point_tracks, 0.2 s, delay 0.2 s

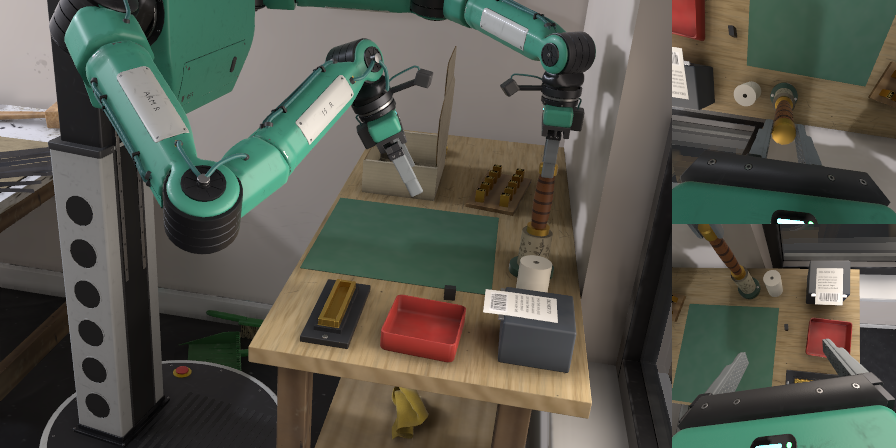R 124 -83 1345, 46 80 38, 2 42 -91, 110. L 387 -104 1465, -5 91 42, 23 -40 89, 33. Base. Camera 716, 4 -91 -42
0: (377.9, 111.7, 1.299)
1: (405.4, 159.7, 1.404)
2: (413.5, 187.9, 1.286)
10: (558.0, 102.1, 1.415)
11: (547.0, 161.3, 1.488)
12: (547.1, 170.9, 1.441)
base: (0.000, 0.000, 0.000)

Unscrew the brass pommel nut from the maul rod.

0: (378.0, 111.6, 1.299)
1: (405.5, 159.6, 1.404)
2: (413.5, 187.7, 1.286)
10: (558.3, 102.2, 1.415)
11: (537.2, 162.3, 1.480)
12: (557.0, 169.8, 1.450)
